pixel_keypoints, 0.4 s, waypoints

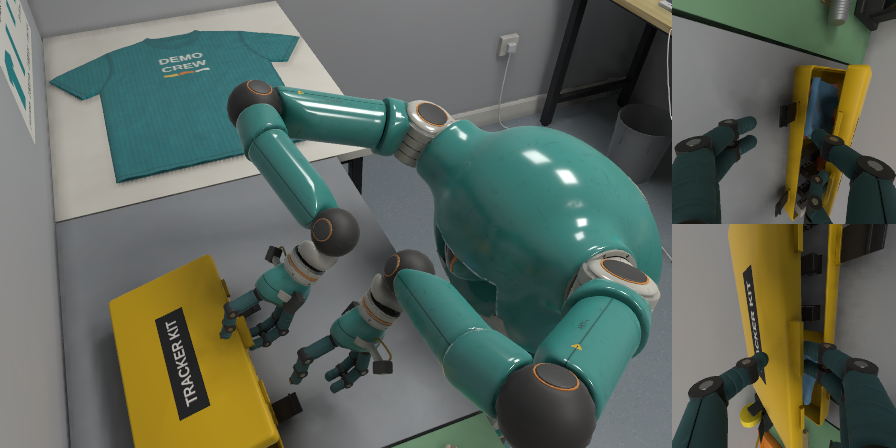R -151 175 952, -64 69 33, 67 30 67, 34, tips 0 -26 146, 12 25 147, -12 25 147. L -29 241 938, -57 72 39, -73 -23 -65, 60, tips 0 39 145, 12 -38 147, -12 -38 147. Base. Camera 1689, 0 -72 -70

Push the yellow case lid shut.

R457602523397668518423678521t500500500i500500500m500500500 L525653500460725498500730501t500500500i500500500m500500500 B500500500
